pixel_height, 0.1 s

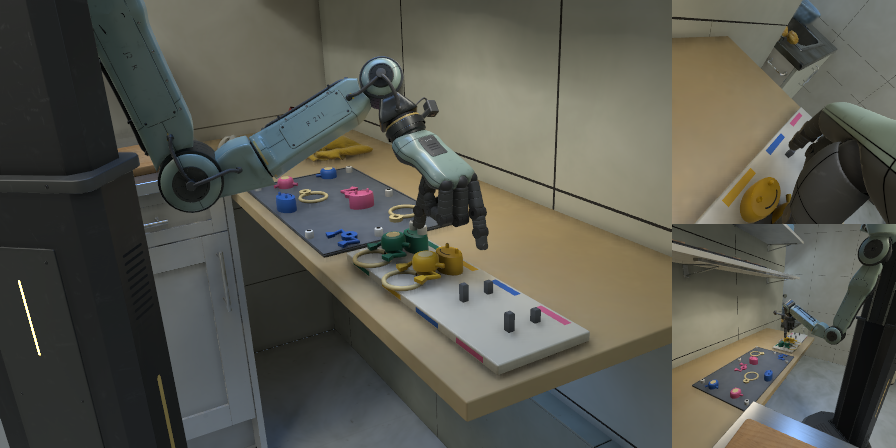R 151 406 994, 1 100 -1, 60 -1 -80, 83, tips 19 -13 147, 19 125 148, 8 52 89, -13 48 79. Base. Camera 493, -3 36 93, 100 8 0

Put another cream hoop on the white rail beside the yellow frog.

R448229088500500500489t500509502i500490502m500500499r500500500 B500500500
